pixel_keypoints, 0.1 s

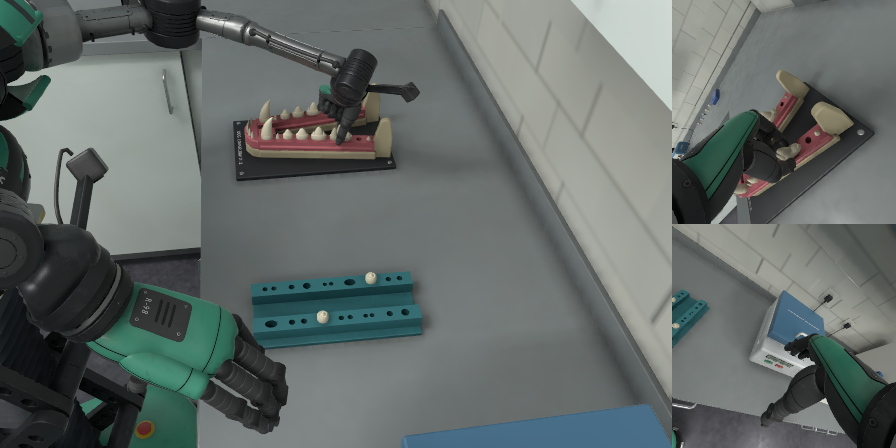R -113 139 530, -3 70 71, 100 5 -1, 96, tips 15 -12 123, 21 106 124, 4 106 125, -13 107 122, -28 104 102. L 8 -180 1212, -21 70 69, 0 70 -71, 9, tips 15 -29 125, 16 -63 126, 7 -44 66, -10 -41 59, -22 -41 54. Camera 800, 3 -70 -71

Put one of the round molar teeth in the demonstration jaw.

R349610500303733500436743500 L516276491503363490503347494t500504500i499496500m500500502r500502503l501501504
